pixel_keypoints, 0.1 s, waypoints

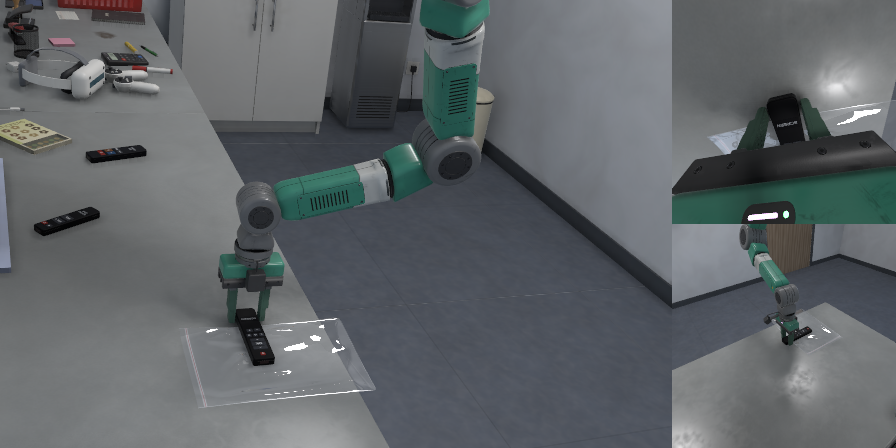R -167 169 1506, -14 88 45, 94 -2 34, 46. Base. Camera 1612, 14 -88 -45

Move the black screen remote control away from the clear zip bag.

R416549499390634498429630500 B500500500
